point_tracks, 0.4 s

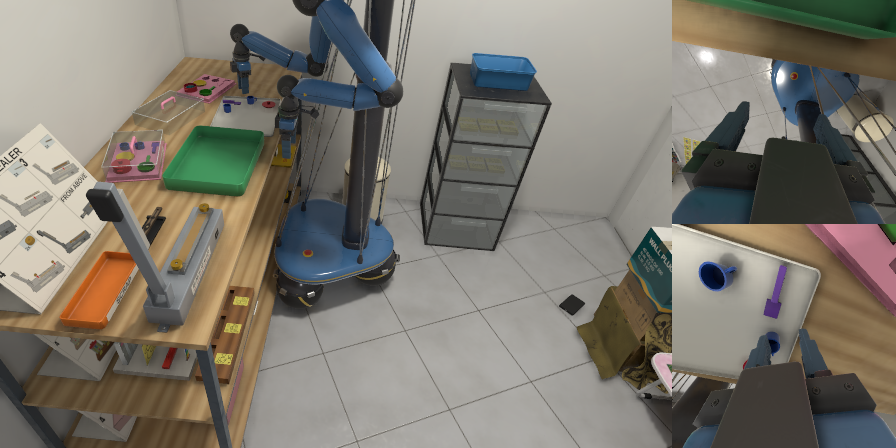R -393 -577 1926, -7 76 64, -43 -61 67, 42. L -166 -272 1605, -5 76 65, 10 -64 76, 94. Base. Camera 890, 6 -76 -65
0: (240.7, 59.2, 1.849)
1: (244.7, 90.3, 1.905)
2: (240.5, 84.3, 1.947)
10: (287.8, 115.2, 1.527)
11: (291.0, 138.2, 1.648)
12: (285.3, 154.7, 1.561)
base: (0.000, 0.000, 0.000)

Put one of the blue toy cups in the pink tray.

0: (246.8, 61.2, 1.838)
1: (250.3, 92.5, 1.894)
2: (247.1, 86.4, 1.938)
